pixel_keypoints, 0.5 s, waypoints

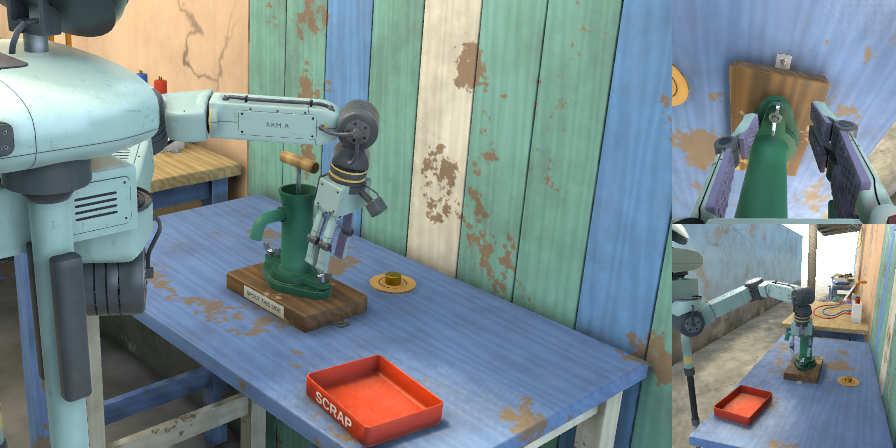R -11 51 1599, -19 87 45, -62 24 -74, 53. Base. Camera 727, 4 -94 -34

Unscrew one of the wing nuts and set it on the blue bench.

R488483516487556520460575522 B500500500
